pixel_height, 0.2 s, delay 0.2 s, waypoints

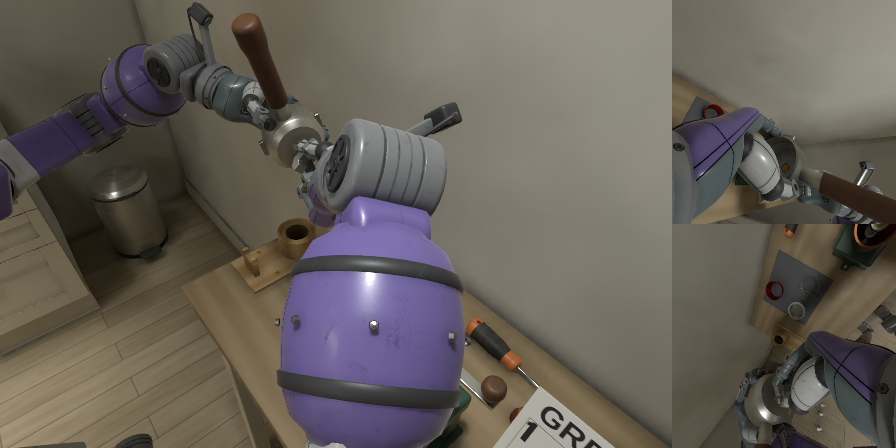R -30 281 439, -46 1 89, 12 99 6, 7, tips 7 33 123, 24 49 124, 9 60 126, -10 43 56. L -55 270 482, 44 -1 -90, -79 -48 -39, 63, tips 16 -11 124, 20 -87 125, 4 -90 125, -13 -86 121. Base. Camera 646, 0 66 75, 100 1 0

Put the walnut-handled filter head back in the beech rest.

R312155366500499502493t504505499i499499499m499496498r500499500 L293129377501500498486t499450483i499529495m501517498r502508500 B500500500
